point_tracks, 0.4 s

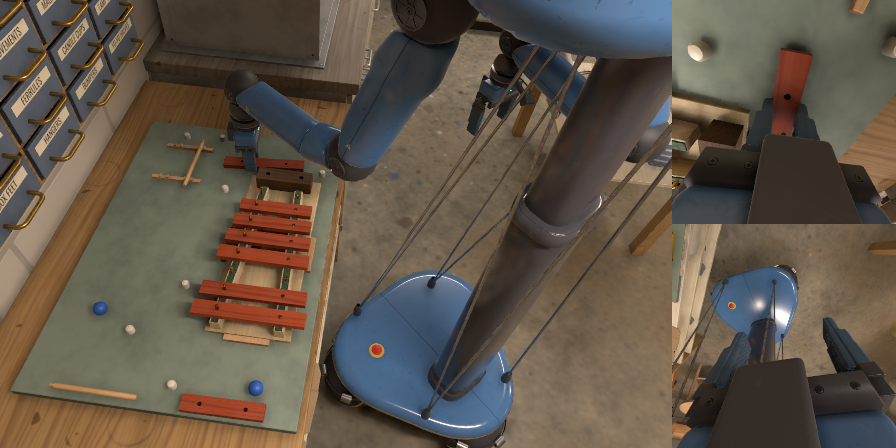R 377 -255 1238, -4 61 79, 83 -42 37, 94. L -211 -157 1249, -4 62 79, 4 -79 62, 29. Base. Camera 930, 4 -61 -79
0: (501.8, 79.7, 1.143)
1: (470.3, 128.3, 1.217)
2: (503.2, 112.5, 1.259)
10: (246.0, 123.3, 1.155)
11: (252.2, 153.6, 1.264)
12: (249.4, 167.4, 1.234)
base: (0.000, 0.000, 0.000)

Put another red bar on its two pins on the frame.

10: (244.2, 112.9, 1.122)
11: (249.9, 148.9, 1.222)
12: (248.7, 154.7, 1.210)
